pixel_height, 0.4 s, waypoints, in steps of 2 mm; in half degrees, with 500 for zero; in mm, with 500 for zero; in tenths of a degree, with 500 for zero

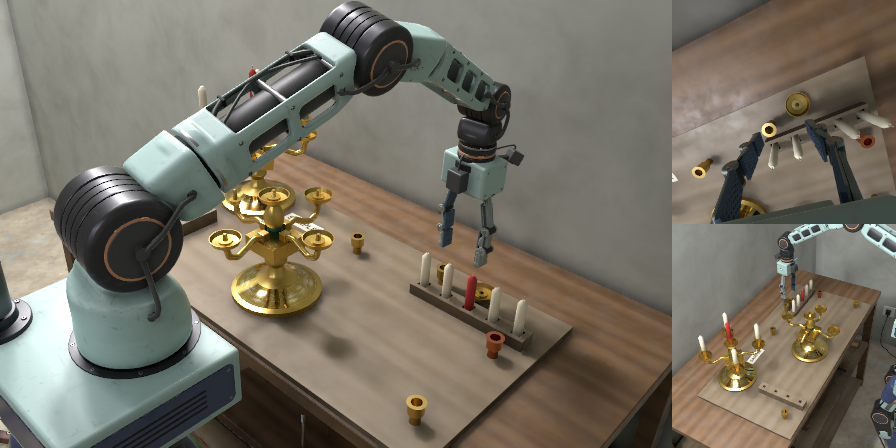R 241 698 1094, -2 100 0, 62 1 -78, 74. Base. Camera 1613, 1 51 86, 100 -1 0

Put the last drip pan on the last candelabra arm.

R484268436501514498500 B500500500
